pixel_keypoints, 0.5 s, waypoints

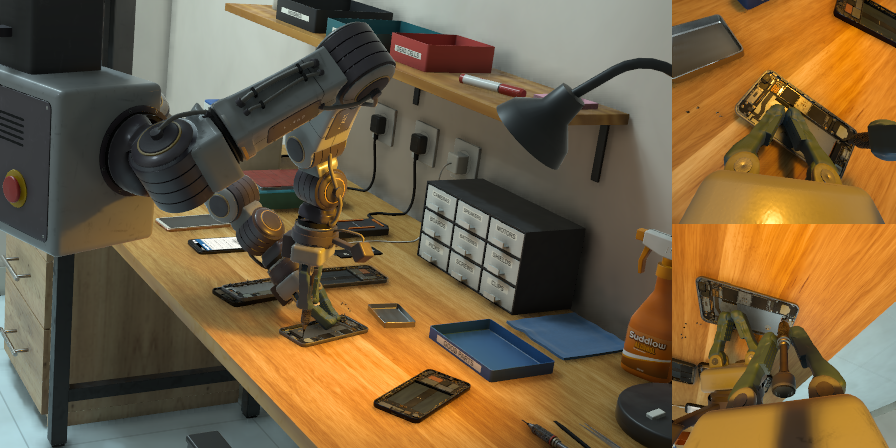R -42 112 1692, -11 95 30, -31 25 -92, 12. L -11 151 1769, 62 78 -11, -44 23 -87, 0. Base. Camera 688, 11 -95 -30

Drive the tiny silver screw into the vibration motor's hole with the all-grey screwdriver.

R479498501476610493464609508 L445555501487646500493641500 B500500500
